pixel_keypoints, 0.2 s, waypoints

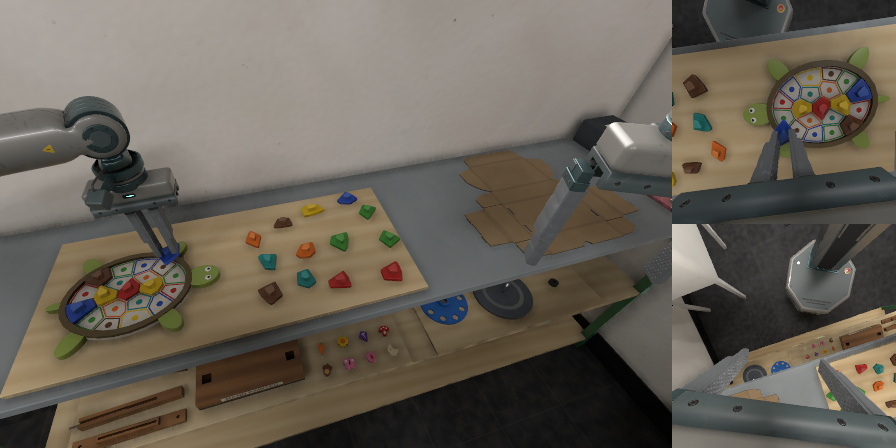R 315 45 394, 0 71 70, -98 -14 14, 128. L -339 46 643, 0 71 70, -95 21 -21, 17. Base. Camera 573, 0 -71 -71

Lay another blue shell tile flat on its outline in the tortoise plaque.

R825436499 L278464509302531515311532501 B499500500
